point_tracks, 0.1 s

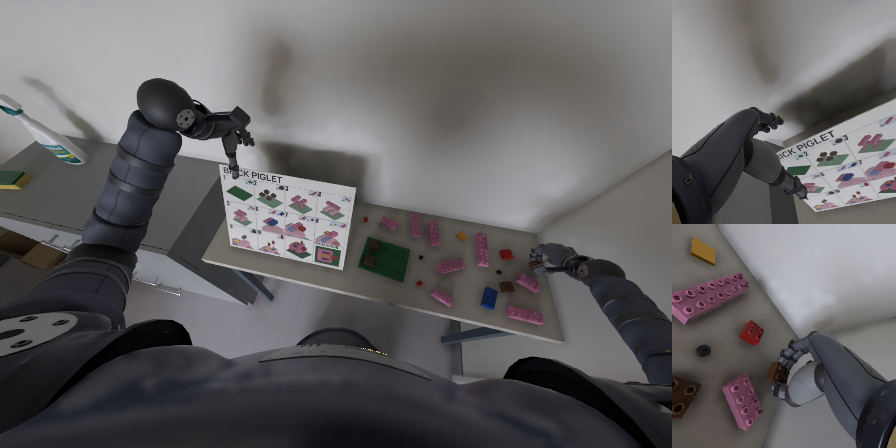R 668 135 739, 26 53 81, 14 -85 52, 27, tips 15 26 124, 24 67 125, 6 67 125, -9 40 61, -21 40 55. L -237 -169 568, 0 52 85, -9 85 -52, 96, tips 15 12 123, 21 -106 124, 4 -106 125, -13 -107 122, -28 -104 102. Base. Camera 1507, 0 -52 -85
0: (557.2, 247.6, 0.643)
1: (539.9, 270.5, 0.727)
2: (535.2, 257.3, 0.751)
3: (0.015, 0.026, 0.124)
4: (0.024, 0.067, 0.125)
5: (0.006, 0.067, 0.125)
6: (-0.009, 0.040, 0.061)
7: (-0.021, 0.040, 0.055)
10: (221.0, 111.4, 0.466)
11: (234.1, 173.0, 0.538)
12: (248.2, 141.1, 0.598)
13: (0.015, 0.012, 0.123)
14: (0.021, -0.106, 0.124)
15: (0.004, -0.106, 0.125)
16: (-0.013, -0.107, 0.122)
17: (-0.028, -0.104, 0.102)
base: (0.000, 0.000, 0.000)

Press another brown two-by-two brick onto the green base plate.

0: (545.5, 245.0, 0.634)
1: (528.8, 265.5, 0.724)
2: (524.9, 256.5, 0.740)
3: (0.017, 0.043, 0.119)
4: (0.023, 0.058, 0.123)
5: (0.005, 0.059, 0.122)
6: (-0.010, 0.040, 0.058)
7: (-0.021, 0.040, 0.054)
10: (220.9, 111.4, 0.466)
11: (234.1, 173.0, 0.538)
12: (248.2, 141.1, 0.598)
